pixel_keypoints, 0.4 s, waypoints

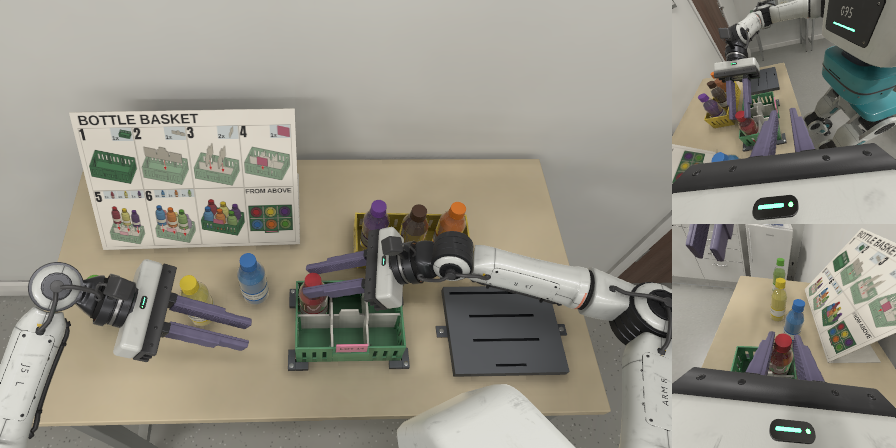R -40 101 943, -86 20 47, 9 -85 52, 34. L -144 164 794, 84 32 44, -5 85 -52, 22. Base. Camera 1812, 3 -52 -85

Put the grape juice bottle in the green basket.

R537566497476607494479558501 L326632500
